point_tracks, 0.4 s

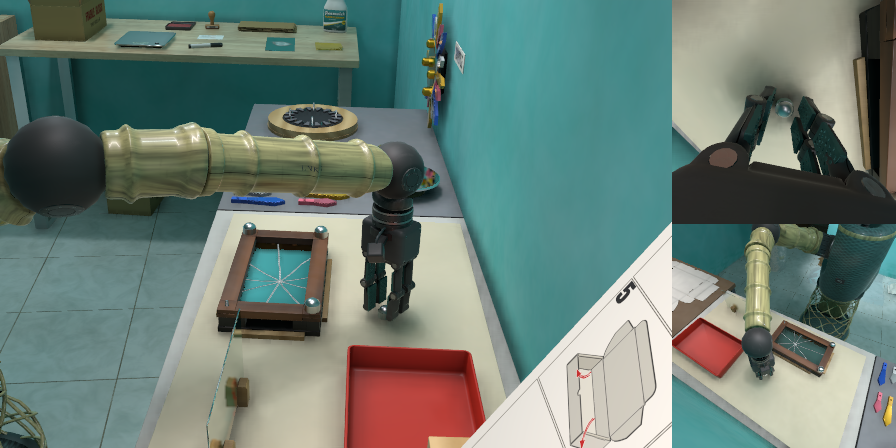R 83 125 1193, -3 89 45, -77 -31 56, 33. Base. Camera 694, 3 -89 -45
0: (390.0, 234.6, 1.139)
1: (398.6, 305.1, 1.178)
2: (372.7, 293.4, 1.208)
base: (0.000, 0.000, 0.000)

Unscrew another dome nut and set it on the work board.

0: (385.5, 205.1, 1.112)
1: (382.6, 281.1, 1.143)
2: (379.8, 264.4, 1.190)
